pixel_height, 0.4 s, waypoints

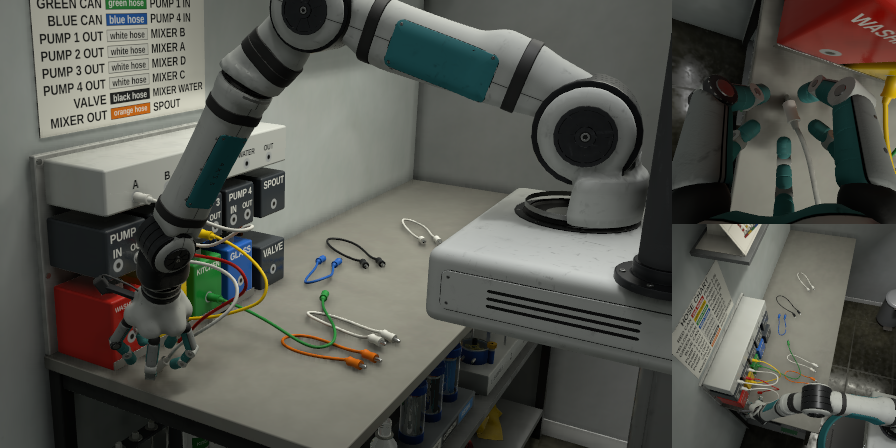R -282 591 1178, -19 90 38, 91 1 41, 56, tips 0 -36 147, 34 -11 147, 21 29 146, -21 29 146, -34 -11 146. Base. Camera 641, 1 29 96, 100 -3 0

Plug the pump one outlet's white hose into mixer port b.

R162360030499502499488t500506500i495502500m496495500r504495500l505501500 B500500500
